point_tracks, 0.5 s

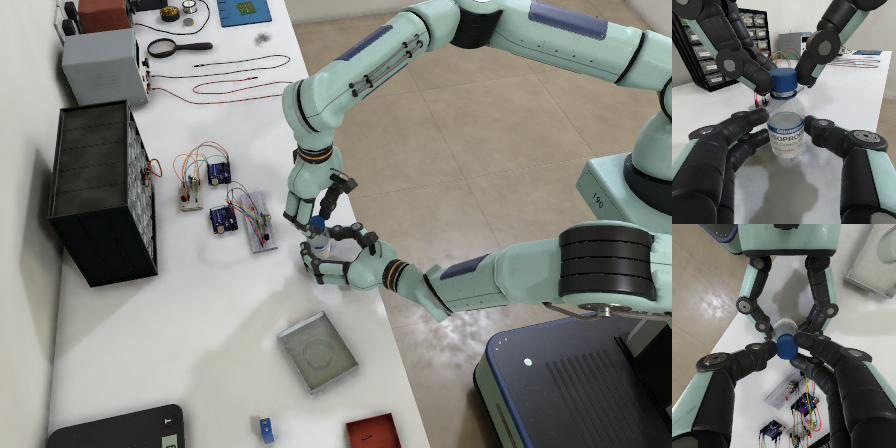R -36 -12 1098, 0 62 78, -65 59 -47, 17, tips 0 -20 176, 15 21 177, -15 19 177. L -33 41 1149, -77 -29 57, 60 -62 50, 40, tips 0 34 176, 15 -28 178, -15 -28 178. Camera 962, 0 -63 -78
0: (315.2, 174.5, 1.004)
1: (323.0, 211.5, 1.107)
2: (310.4, 222.5, 1.089)
3: (0.000, -0.020, 0.176)
4: (0.015, 0.021, 0.177)
5: (-0.015, 0.019, 0.177)
10: (365.7, 262.4, 1.080)
11: (327.6, 233.9, 1.164)
12: (309.6, 252.6, 1.134)
13: (0.000, 0.034, 0.176)
14: (0.015, -0.028, 0.178)
15: (-0.015, -0.028, 0.178)

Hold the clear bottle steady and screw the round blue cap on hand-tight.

0: (316.2, 175.7, 1.006)
1: (323.4, 217.4, 1.101)
2: (312.1, 218.6, 1.099)
3: (0.000, 0.001, 0.167)
4: (0.015, 0.004, 0.171)
5: (-0.015, 0.004, 0.171)
10: (365.6, 262.5, 1.080)
11: (325.4, 236.2, 1.160)
12: (311.7, 250.3, 1.137)
13: (0.000, 0.013, 0.169)
14: (0.015, -0.013, 0.173)
15: (-0.015, -0.013, 0.173)
